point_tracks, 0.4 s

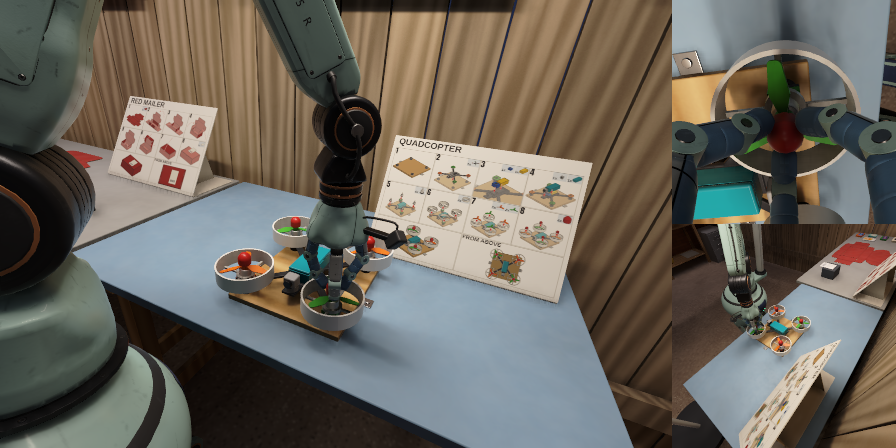R -2 99 504, -5 89 45, -88 17 -44, 19, tips 0 -16 146, 15 8 146, -17 10 146. Base. Camera 406, 7 -89 -45
0: (338.1, 217.1, 0.450)
1: (344.2, 280.8, 0.513)
2: (322.9, 286.9, 0.496)
3: (0.000, -0.016, 0.146)
4: (0.015, 0.008, 0.146)
5: (-0.017, 0.010, 0.146)
base: (0.000, 0.000, 0.000)

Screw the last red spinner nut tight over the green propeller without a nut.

0: (337.0, 217.1, 0.450)
1: (339.7, 276.7, 0.522)
2: (324.3, 291.6, 0.485)
3: (0.000, -0.020, 0.147)
4: (0.019, 0.011, 0.146)
5: (-0.021, 0.012, 0.146)
